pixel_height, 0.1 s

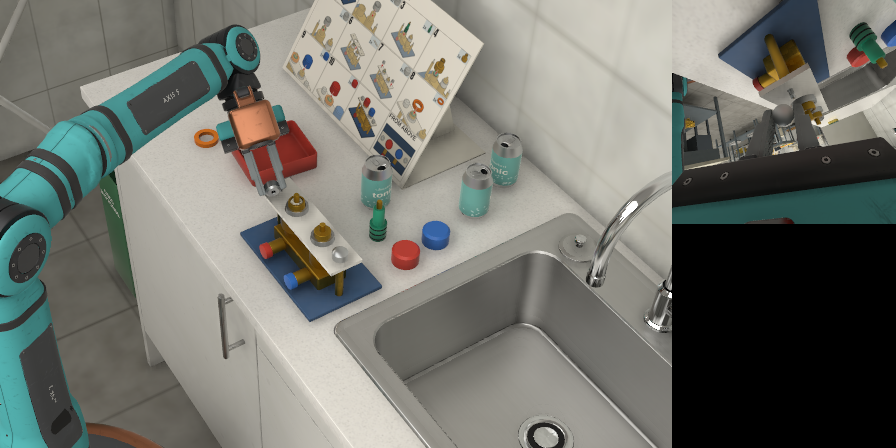R -88 1218 1311, 32 70 -64, 94 -18 28, 24. Camera 1335, 1 71 71, 100 -2 0

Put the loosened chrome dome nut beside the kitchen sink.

R270174139500500500489
